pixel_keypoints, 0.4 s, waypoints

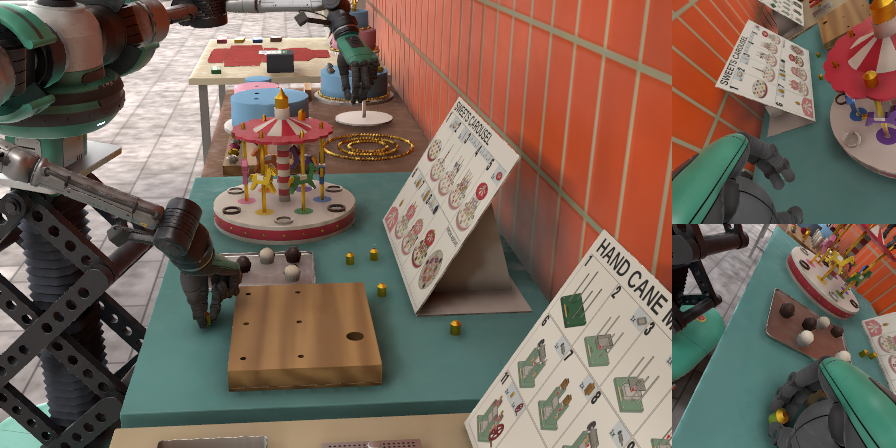R -207 146 1251, 1 93 37, 21 -36 91, 7, tips 15 36 123, 24 58 125, 6 57 124, -10 40 63, -21 39 57. L 38 -293 1814, 0 93 37, -48 -32 82, 25, tips 15 -27 124, 24 -67 125, 6 -67 125, -10 -40 66, -21 -39 60. Base. Camera 573, -1 -93 -37

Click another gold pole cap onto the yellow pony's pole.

R364512495366621498371612493t501515495i498490496m500493497r500500496l500500497 Lt500500500i500500500m500500500r500500500l500500500
